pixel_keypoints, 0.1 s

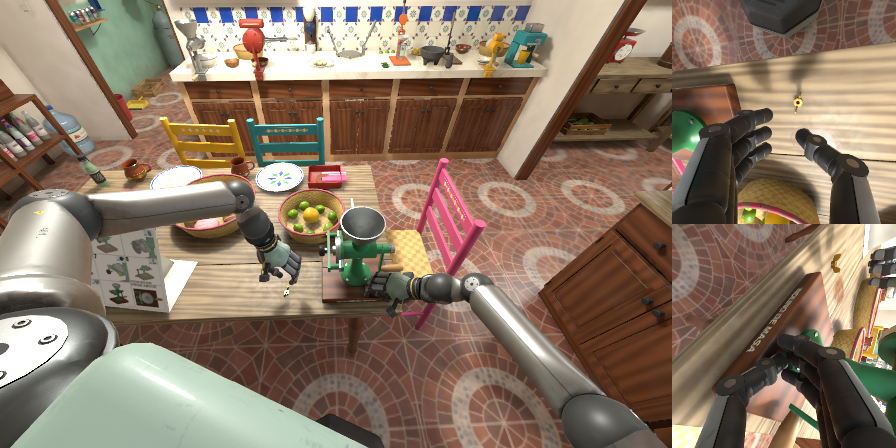R 112 206 816, -67 19 72, -58 -74 -34, 0, tips 0 -5 142, 23 2 146, 0 8 148, -23 2 146. L -154 155 797, 20 68 71, -97 3 24, 27, tips 0 23 145, 23 -21 146, 0 -22 147, -23 -21 146. Base. Camera 784, 0 -68 -73

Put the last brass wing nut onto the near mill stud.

R567598507536600506533594505t500497501i500500500m500496499r500500500 L441551512440583511456586516t500500500i500500500m500499500r500500500 B500500500
